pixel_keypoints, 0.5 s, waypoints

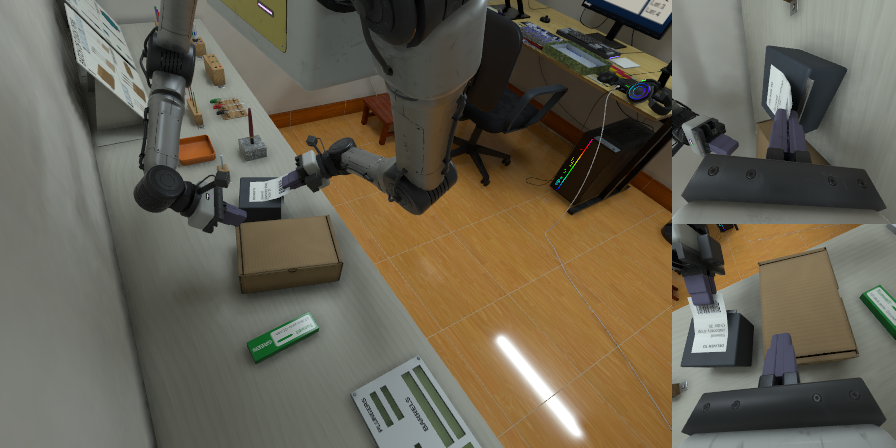R -221 -14 819, 71 31 63, 22 75 -62, 0. L -129 -110 978, -90 37 25, 42 54 73, 0. Base. Camera 1539, 12 -66 -75

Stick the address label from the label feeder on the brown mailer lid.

R350461500 L492389434451418439448413445 B500500500
